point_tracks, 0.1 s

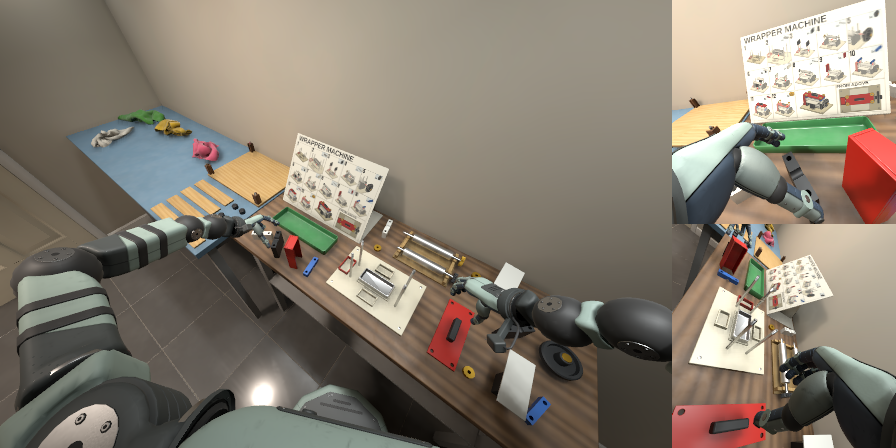R 301 191 525, 0 66 75, -26 -73 64, 57, tips 12 4 105, 17 74 106, 3 74 105, -11 74 102. L -223 35 782, 57 59 58, -9 74 -66, 81, tips 13 11 103, 20 -89 104, 5 -89 105, -8 -34 56. Base. Camera 710, 0 -66 -75
0: (490.2, 280.7, 0.434)
1: (474.3, 321.0, 0.500)
2: (453.8, 289.5, 0.549)
3: (0.012, 0.004, 0.105)
4: (0.017, 0.074, 0.106)
5: (0.003, 0.074, 0.105)
6: (-0.011, 0.074, 0.102)
10: (243.5, 211.8, 0.712)
11: (266.9, 244.6, 0.749)
12: (275.0, 222.2, 0.815)
13: (0.013, 0.011, 0.103)
14: (0.020, -0.089, 0.104)
15: (0.005, -0.089, 0.105)
16: (-0.008, -0.034, 0.056)
base: (0.000, 0.000, 0.000)

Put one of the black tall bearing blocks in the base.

0: (503.2, 289.6, 0.425)
1: (486.8, 328.9, 0.492)
2: (461.8, 297.2, 0.539)
3: (0.012, 0.005, 0.105)
10: (243.8, 211.5, 0.712)
11: (267.1, 244.3, 0.749)
12: (275.2, 222.0, 0.815)
13: (0.013, 0.010, 0.103)
16: (-0.009, -0.034, 0.056)
